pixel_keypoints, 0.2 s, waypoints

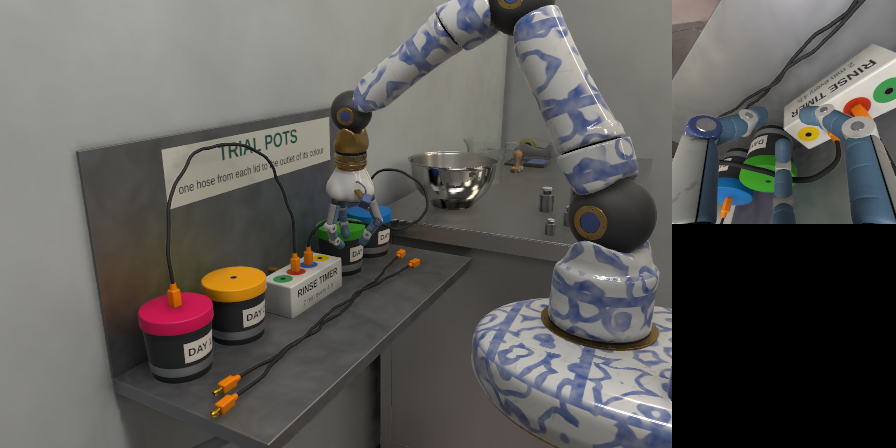R 26 27 1116, 0 90 44, -97 -11 21, 36, tips 0 -27 146, 22 13 146, -22 12 146. Base. Camera 484, -2 -96 -29

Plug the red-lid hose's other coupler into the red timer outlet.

R527439522547517531517519525t500499500i500500500m500500500 B500500500
